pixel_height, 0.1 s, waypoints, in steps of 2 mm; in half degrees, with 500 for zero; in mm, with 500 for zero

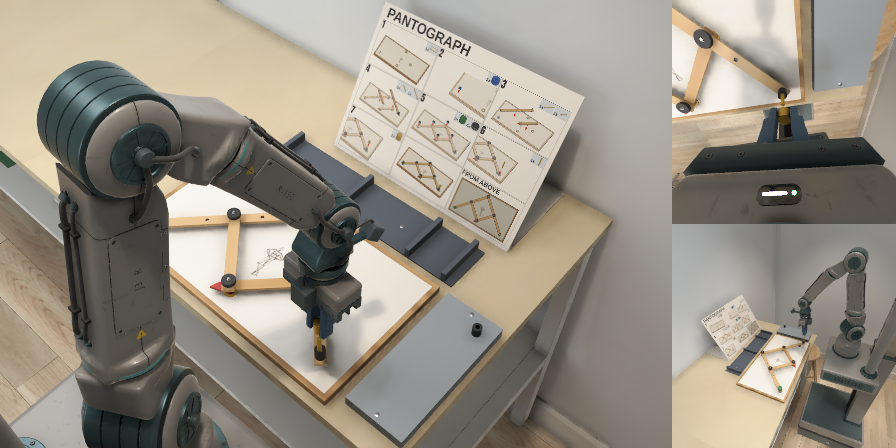R -39 925 608, -6 99 -8, 69 -1 -72, 17. Camera 1853, -1 76 65, 100 2 0

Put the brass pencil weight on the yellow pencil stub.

R318324462500500497492
